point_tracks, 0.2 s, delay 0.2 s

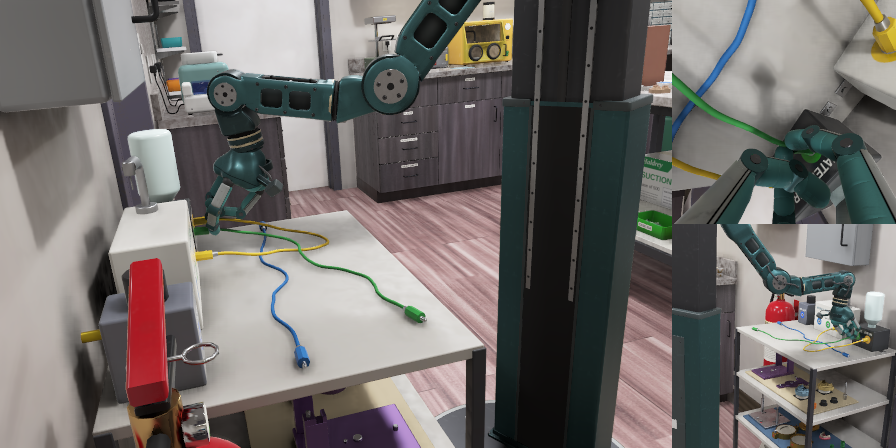R -211 9 960, -42 89 17, -87 -34 -36, 16, tips 0 29 106, 9 5 147, -8 5 147. Base. Camera 350, -7 -94 -33
0: (242.9, 167.0, 0.940)
1: (226.1, 231.6, 0.966)
2: (206.8, 224.7, 0.954)
3: (0.000, 0.029, 0.106)
4: (0.009, 0.005, 0.147)
5: (-0.008, 0.005, 0.147)
base: (0.000, 0.000, 0.000)

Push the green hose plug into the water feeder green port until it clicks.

0: (244.0, 167.0, 0.940)
1: (228.2, 232.0, 0.967)
2: (207.1, 224.4, 0.953)
3: (0.000, 0.028, 0.104)
4: (0.014, 0.008, 0.146)
5: (-0.013, 0.008, 0.146)
